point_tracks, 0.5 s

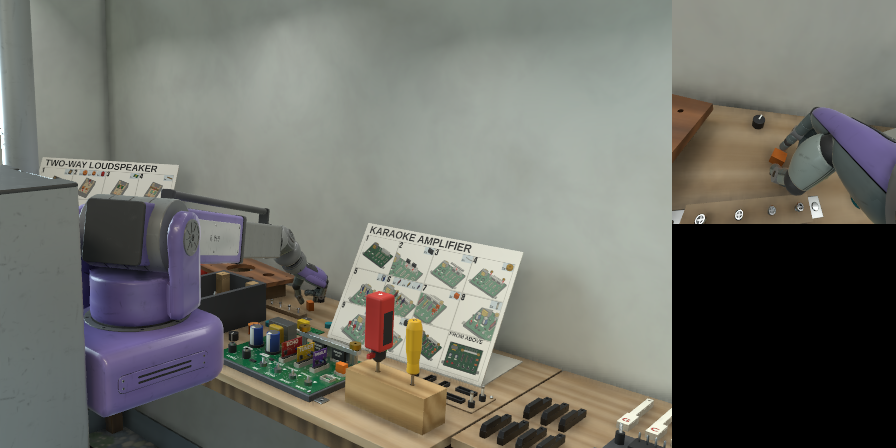R -73 202 2017, -15 85 50, 93 -5 36, 8, tips 15 28 122, 15 67 123, 6 36 86, -9 31 78, -18 32 69. Base. Camera 646, 3 -98 -21
0: (313.6, 261.0, 1.957)
1: (302.8, 298.5, 2.012)
2: (312.7, 297.6, 2.022)
3: (0.015, 0.028, 0.122)
4: (0.015, 0.067, 0.123)
5: (0.006, 0.036, 0.086)
6: (-0.009, 0.031, 0.078)
7: (-0.018, 0.032, 0.069)
base: (0.000, 0.000, 0.000)

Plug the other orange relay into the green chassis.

0: (326.4, 235.0, 1.971)
1: (311.5, 274.0, 2.014)
2: (319.6, 272.4, 2.032)
5: (0.006, 0.036, 0.087)
6: (-0.009, 0.031, 0.077)
7: (-0.018, 0.032, 0.071)
